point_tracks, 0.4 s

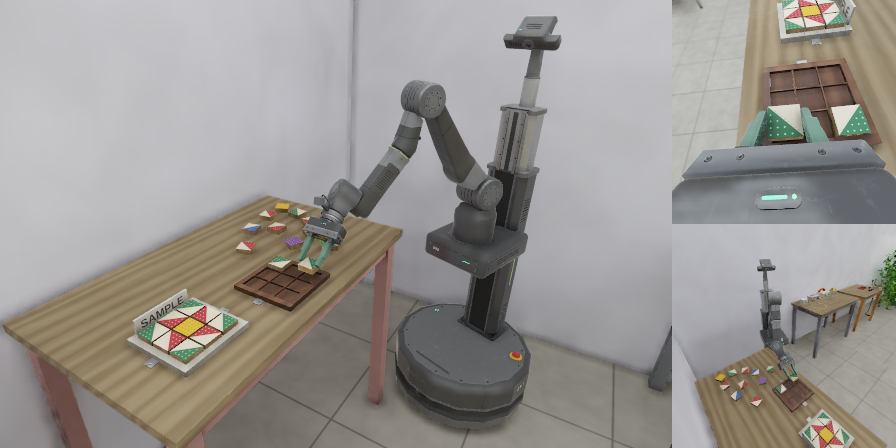R -71 101 1186, -42 85 -32, -84 -23 49, 49. Base. Camera 666, 1 -90 -43
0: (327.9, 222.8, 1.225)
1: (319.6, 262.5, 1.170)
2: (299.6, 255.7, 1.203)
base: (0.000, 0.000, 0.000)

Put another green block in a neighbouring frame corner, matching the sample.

0: (327.2, 225.8, 1.228)
1: (317.9, 264.9, 1.174)
2: (300.6, 259.2, 1.202)
